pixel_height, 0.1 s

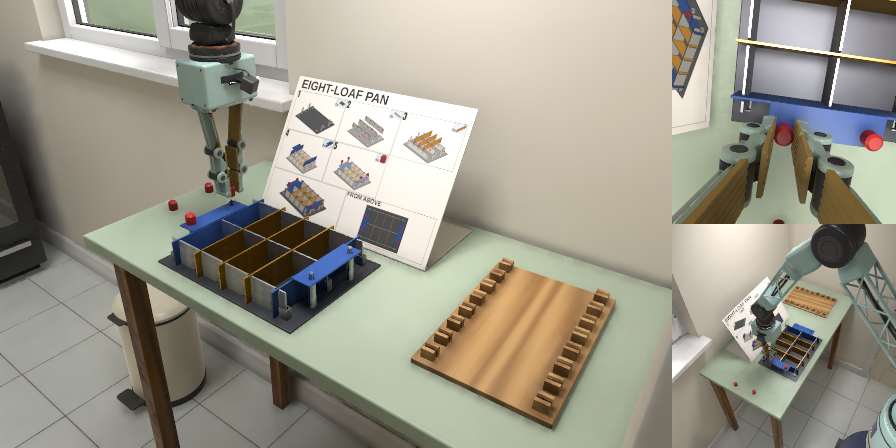R -213 433 985, 0 100 0, -63 0 -78, 18. Base. Camera 542, 0 47 88, 100 1 0

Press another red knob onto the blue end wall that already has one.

R228185100500500500482 B500500500
